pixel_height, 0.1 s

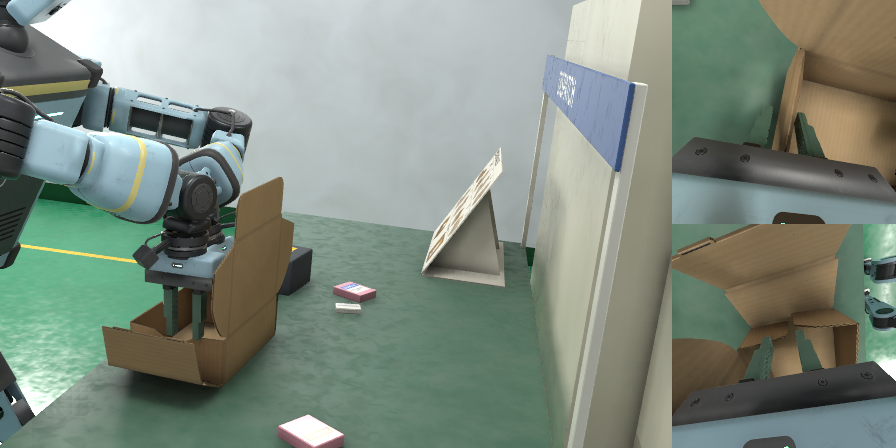R -187 471 1164, 5 100 0, -95 5 30, 32. L -132 511 1383, 48 87 -15, -27 -2 -96, 32. Base. Camera 552, 2 24 97, 100 -9 0

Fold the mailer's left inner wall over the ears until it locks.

R178338064500500506497 L239308034502499500492 B500500500
